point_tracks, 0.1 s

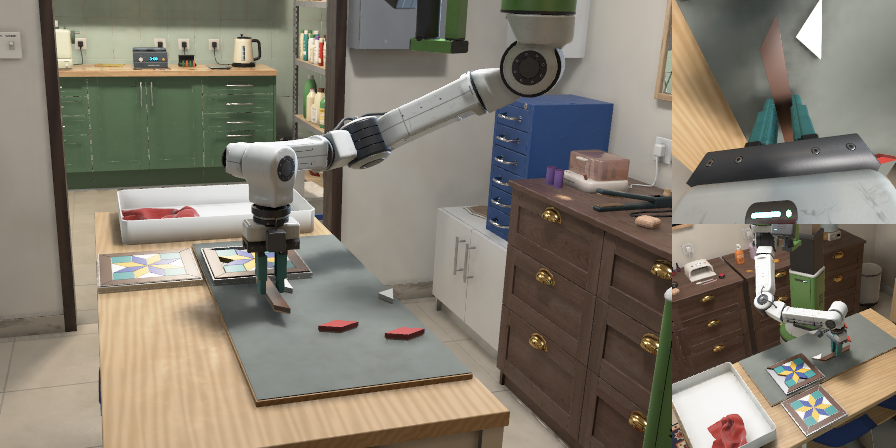R -119 112 1422, -3 96 28, 95 -6 31, 23. Base. Camera 565, 2 -96 -28
0: (270.0, 221.3, 1.389)
1: (258.3, 285.3, 1.416)
2: (281.3, 283.3, 1.429)
base: (0.000, 0.000, 0.000)

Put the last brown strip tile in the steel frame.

0: (267.0, 211.9, 1.411)
1: (257.0, 275.5, 1.436)
2: (276.8, 272.8, 1.453)
